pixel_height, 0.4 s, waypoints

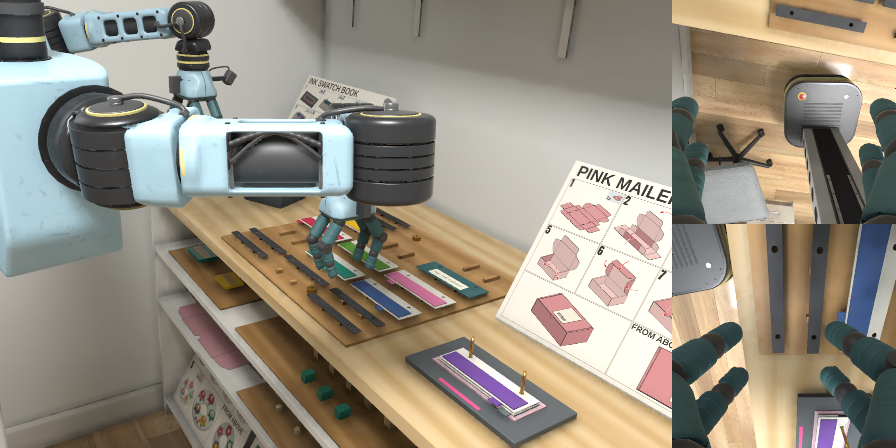R 31 423 925, 0 100 -1, 85 1 53, 55, tips 19 -36 131, 19 35 131, -19 35 131, -19 -35 131. L -261 301 1208, 0 100 0, 66 0 -75, 112, tips 19 66 131, 19 -66 131, -19 -66 131, -19 66 131. Base. Camera 538, 1 36 93, 100 -4 0

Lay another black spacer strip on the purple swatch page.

R330277076501500501500t500500500i500500500m500501500r500500500 L195138237500500500500 B500500500
